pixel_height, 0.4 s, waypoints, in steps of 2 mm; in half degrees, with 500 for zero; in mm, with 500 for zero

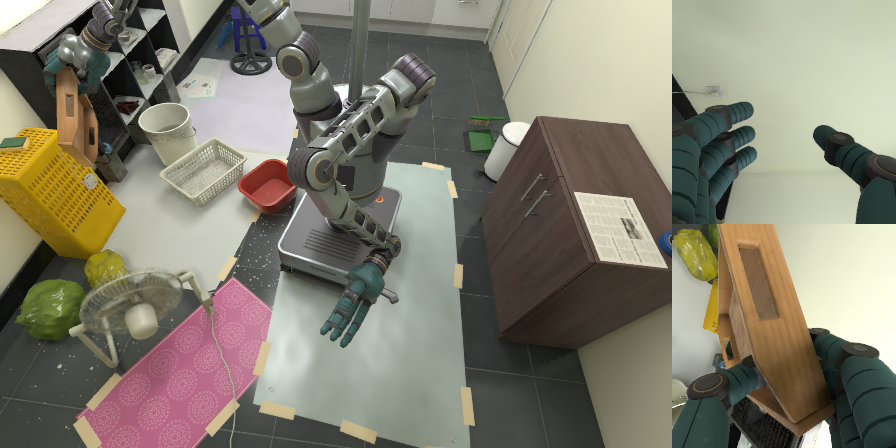R -1001 776 1186, -74 65 -16, -61 -76 -22, 7, tips 0 -19 232, 37 15 235, 0 16 235, -37 16 235. L 37 1026 367, -52 -1 -85, 1 -100 0, 84, tips 0 57 232, 37 -55 235, 0 -55 235, -37 -55 235. Camera 1772, 3 81 59, 100 -3 0

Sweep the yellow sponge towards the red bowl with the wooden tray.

R064085498500502500493t500523490i500487494m500489495r500488495 L336326373500500500501t500500500i500499500m500500500r500500500
